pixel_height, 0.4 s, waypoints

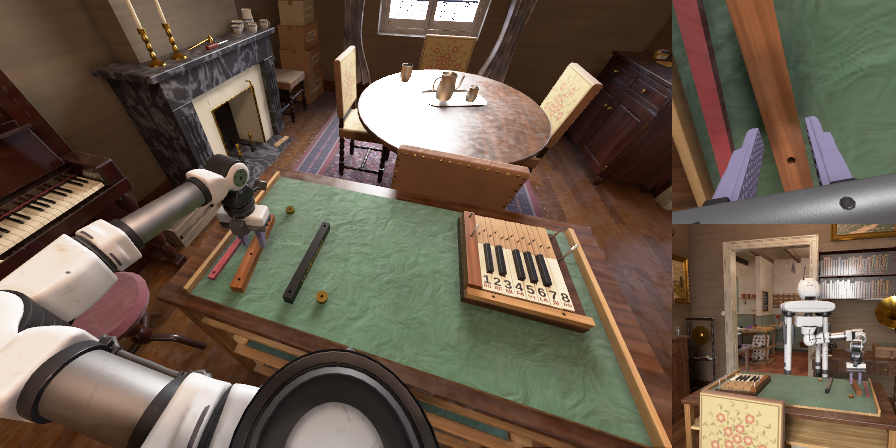R -222 521 413, 0 100 0, 99 0 -15, 38. Base. Head -1 47. Camera 572, 0 74 68, 100 0 0

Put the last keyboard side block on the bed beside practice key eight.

R254242044500500500500 E501499
